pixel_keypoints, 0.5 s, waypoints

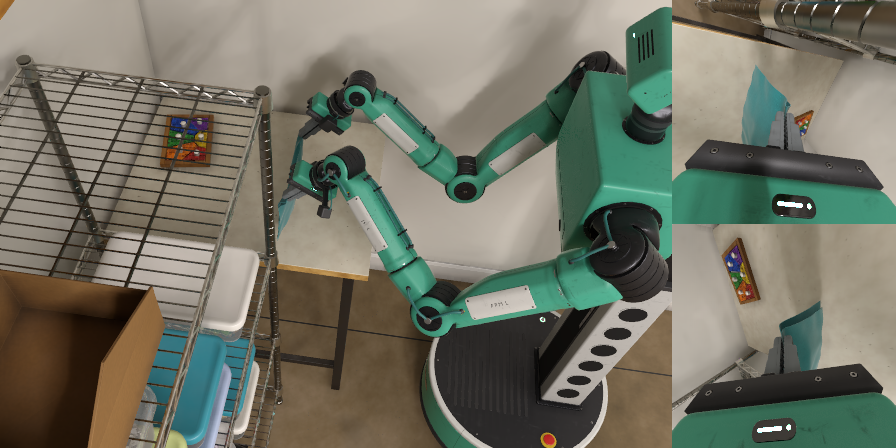R -80 -235 1694, -66 41 63, 75 43 51, 3. L -112 -70 1570, -63 28 73, -76 -42 -50, 2. Base. Camera 1416, 5 -60 -80

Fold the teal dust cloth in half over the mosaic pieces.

R499327499464359498473367500 L483431499448451498458459500 B517491496
